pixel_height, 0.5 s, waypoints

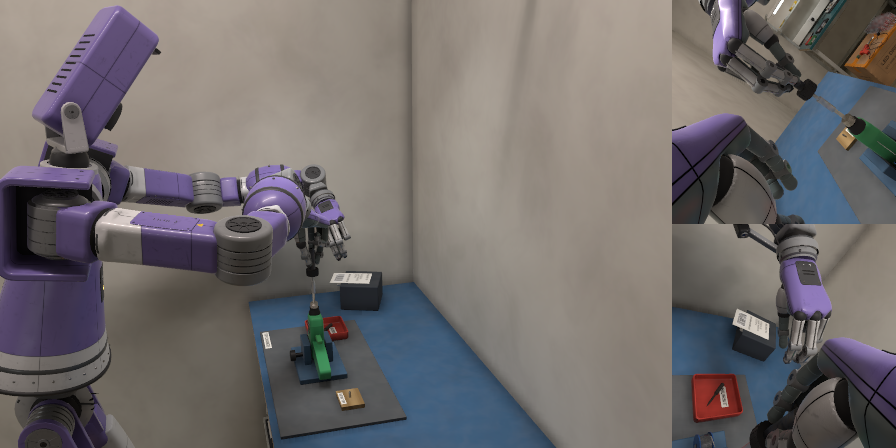R -76 497 1350, 4 100 1, 49 -3 87, 5, tips 15 35 124, 23 56 125, 7 56 125, -10 43 57. L -12 536 1488, 35 91 -24, -8 28 96, 23, tips 15 -28 124, 23 -66 126, 7 -66 125, -10 -40 66. Base. Camera 771, -1 29 96, 100 4 0

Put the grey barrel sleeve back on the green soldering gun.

R311265256500500500495t499507498i499498500m499496498r500500500 L339252235500500500499t500501500i500500500m500500500r500500500
